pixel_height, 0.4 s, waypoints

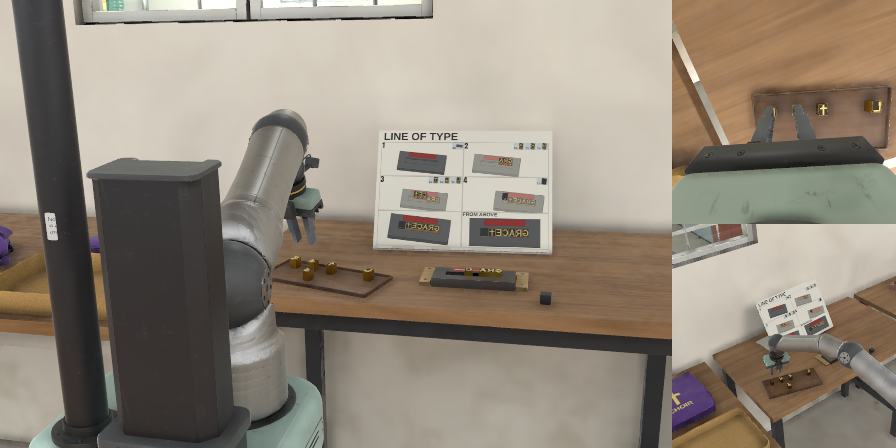R -85 530 1768, 17 94 29, 87 0 -50, 28. Base. Camera 608, -1 27 96, 100 3 0

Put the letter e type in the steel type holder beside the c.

R294243060500501500500 B500500500
